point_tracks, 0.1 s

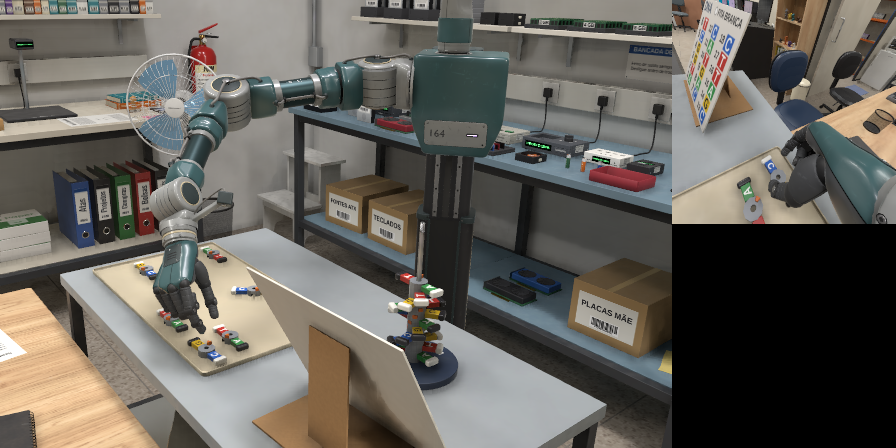R -221 161 1145, 39 90 21, -23 31 -92, 24, tips 15 20 125, 16 74 126, 6 44 74, -10 40 66, -21 39 60. Base. Camera 1457, 2 -94 -33
0: (174.4, 255.2, 1.120)
1: (210.5, 312.0, 1.165)
2: (200.1, 323.5, 1.125)
3: (0.015, 0.020, 0.125)
4: (0.016, 0.074, 0.126)
5: (0.006, 0.044, 0.074)
6: (-0.010, 0.040, 0.066)
7: (-0.021, 0.039, 0.060)
base: (0.000, 0.000, 0.000)

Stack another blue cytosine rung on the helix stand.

0: (172.1, 264.1, 1.124)
1: (208.3, 320.2, 1.170)
2: (198.1, 331.9, 1.130)
3: (0.015, 0.019, 0.125)
4: (0.016, 0.073, 0.126)
7: (-0.022, 0.039, 0.059)
